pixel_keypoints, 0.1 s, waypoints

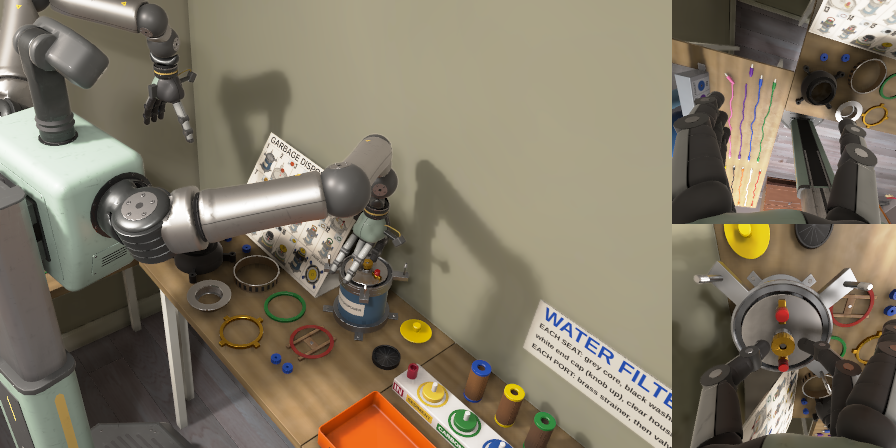R 77 92 1582, -10 80 58, -68 37 -63, 32, tips 0 -26 145, 23 103 129, 0 24 146, -23 102 130. L -440 -261 1706, -7 80 60, 76 43 -48, 126, tips 0 76 145, 23 -74 147, 0 -74 147, -23 -74 147. Base. Camera 1201, 7 -79 -60

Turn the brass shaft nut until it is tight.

R538495502536548499524559501t500500500i500500500m500500500r500500500 L332291500353368501318339500 B500500500
